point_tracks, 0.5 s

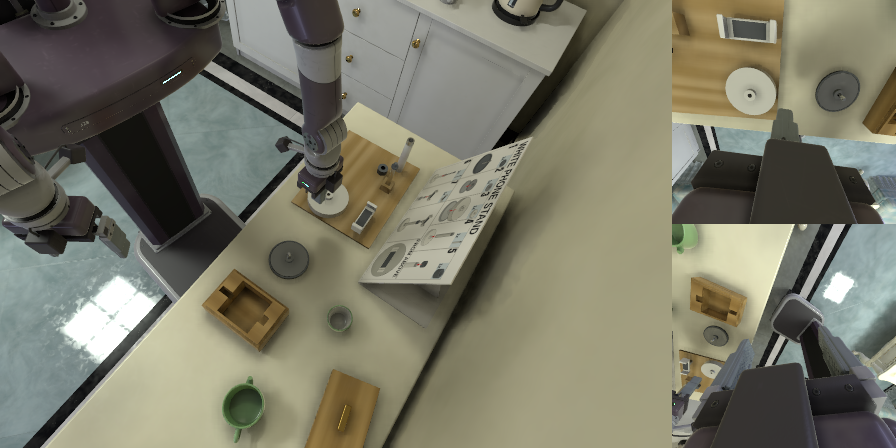R -395 36 615, -9 45 89, -100 -3 -8, 94. L -40 -64 881, -9 45 89, -61 68 -41, 0. Base. Camera 1694, 9 -45 -89
0: (43.9, 209.4, 0.508)
1: (124.8, 246.7, 0.620)
2: (49.9, 244.9, 0.610)
10: (320.3, 164.7, 0.775)
11: (314.6, 198.1, 0.877)
12: (320.1, 192.4, 0.885)
base: (0.000, 0.000, 0.000)

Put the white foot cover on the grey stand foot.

0: (44.0, 209.3, 0.508)
1: (124.8, 246.6, 0.620)
2: (49.9, 244.9, 0.610)
10: (330.3, 161.3, 0.849)
11: (314.4, 203.7, 0.935)
12: (338.4, 176.8, 0.976)
